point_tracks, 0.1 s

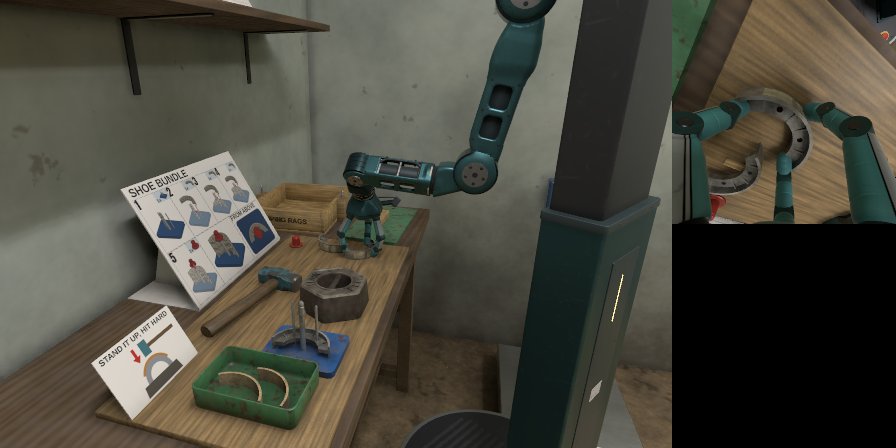R 77 64 1174, 3 94 34, -23 34 -91, 68, tips 0 -47 153, 27 16 156, -42 24 153. Base. Camera 501, -2 -94 -35
0: (363.2, 204.2, 1.134)
1: (366.0, 240.5, 1.214)
2: (360.6, 253.1, 1.134)
3: (0.000, -0.047, 0.153)
4: (0.027, 0.016, 0.156)
5: (-0.042, 0.024, 0.153)
base: (0.000, 0.000, 0.000)

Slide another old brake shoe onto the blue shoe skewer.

0: (363.1, 204.3, 1.134)
1: (365.4, 241.6, 1.208)
2: (360.9, 252.0, 1.142)
3: (0.000, -0.046, 0.152)
4: (0.012, 0.007, 0.152)
5: (-0.037, 0.021, 0.152)
